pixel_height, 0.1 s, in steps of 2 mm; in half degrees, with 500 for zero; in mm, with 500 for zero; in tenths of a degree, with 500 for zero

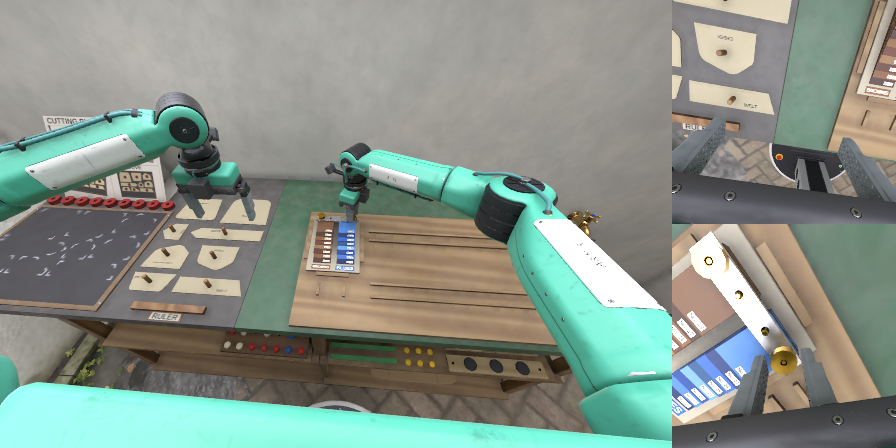R 55 557 572, 0 100 0, 45 0 89, 32. L -250 376 392, 0 100 0, 100 0 -7, 110. Base. Camera 1449, 0 72 69, 100 0 0

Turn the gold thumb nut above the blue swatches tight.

R352214446500489500480 L224212537500500500500 B500500500
